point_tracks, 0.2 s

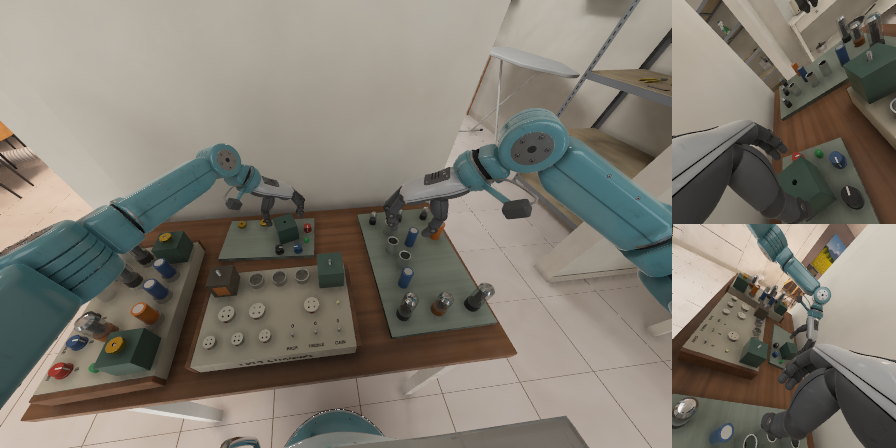R 149 7 456, -1 69 73, -94 -26 24, 46, tips 15 17 124, 21 77 125, 4 77 125. L -144 -19 639, 0 69 72, -89 33 -32, 72, tips 15 -3 124, 21 -90 125, 4 -90 126. Base. Head -6 47. Camera 550, 0 -69 -73
0: (427.6, 176.3, 0.369)
1: (426.4, 231.0, 0.448)
2: (393.1, 222.2, 0.464)
3: (0.015, 0.017, 0.124)
4: (0.021, 0.077, 0.125)
5: (0.004, 0.077, 0.125)
10: (275.5, 180.7, 0.552)
11: (267.5, 221.6, 0.624)
12: (299.0, 210.9, 0.653)
13: (0.015, -0.003, 0.124)
14: (0.021, -0.090, 0.125)
15: (0.004, -0.090, 0.126)
base: (0.000, 0.000, 0.000)
head: (-0.108, 0.812)

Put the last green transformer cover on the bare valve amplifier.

0: (427.9, 176.3, 0.368)
1: (426.7, 231.0, 0.448)
2: (393.2, 222.3, 0.463)
3: (0.015, 0.016, 0.124)
10: (274.4, 180.4, 0.558)
11: (265.9, 220.2, 0.631)
12: (297.7, 210.9, 0.658)
